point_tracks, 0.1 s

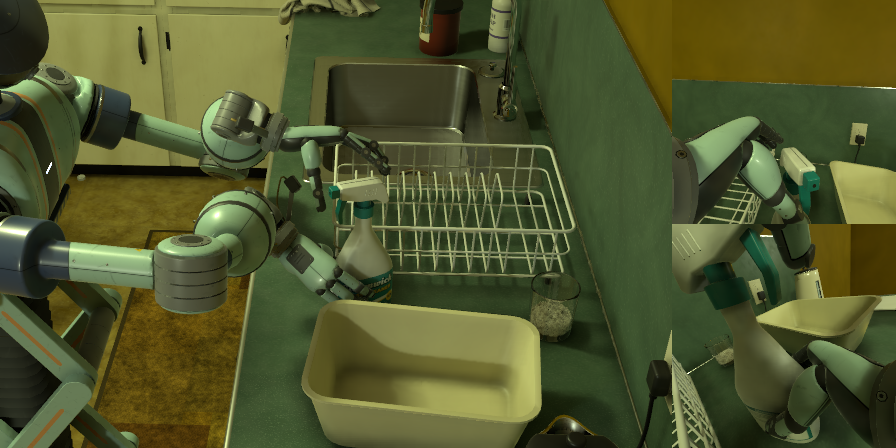R 36 100 1694, 67 39 63, 40 52 -76, 55, tips 15 8 125, 21 77 126, 4 78 126, -13 76 121. L 26 -60 1611, 51 86 -4, -86 51 -10, 96, tips 15 12 123, 21 -106 124, 4 -106 125, -13 -107 121. Camera 1097, 1 -83 -56
0: (307.0, 256.2, 1.619)
1: (347.7, 270.6, 1.722)
2: (366.4, 296.1, 1.666)
3: (0.015, 0.008, 0.125)
4: (0.021, 0.077, 0.126)
5: (0.004, 0.078, 0.126)
6: (-0.013, 0.076, 0.121)
10: (312.4, 120.0, 1.617)
11: (319.8, 203.4, 1.605)
12: (382.6, 166.5, 1.617)
13: (0.015, 0.012, 0.123)
14: (0.021, -0.106, 0.124)
15: (0.004, -0.106, 0.125)
16: (-0.013, -0.107, 0.121)

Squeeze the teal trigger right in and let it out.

0: (306.7, 256.0, 1.620)
1: (349.7, 273.6, 1.716)
2: (363.7, 292.6, 1.674)
3: (0.017, 0.043, 0.118)
4: (0.021, 0.062, 0.123)
5: (0.004, 0.069, 0.123)
6: (-0.012, 0.072, 0.121)
10: (316.1, 127.8, 1.617)
11: (323.5, 211.2, 1.605)
12: (386.3, 174.2, 1.617)
16: (-0.013, -0.106, 0.122)
